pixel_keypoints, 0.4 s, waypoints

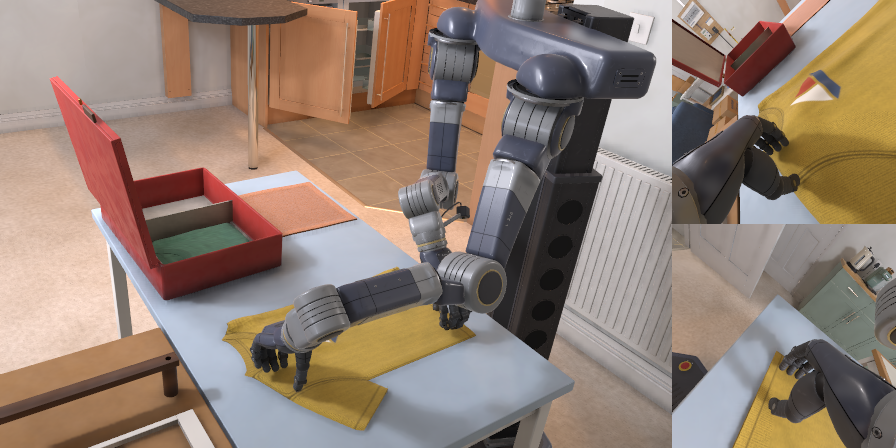R 224 179 1276, -6 87 49, 54 44 -72, 45, tips 15 17 125, 21 77 125, 4 77 126, -13 77 122, -28 79 109. L -81 257 1093, -6 88 48, 53 44 -73, 45, tips 15 -17 124, 21 -77 125, 4 -76 125, -12 -77 122, -28 -79 109. Base. Camera 776, 6 -88 -48

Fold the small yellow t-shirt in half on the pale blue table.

R619561504598621505621650502t500500500i500500500m500500500r500500500l500500500 L454643503462744501443707504t500500500i500500500m500500500r500500500l500500500
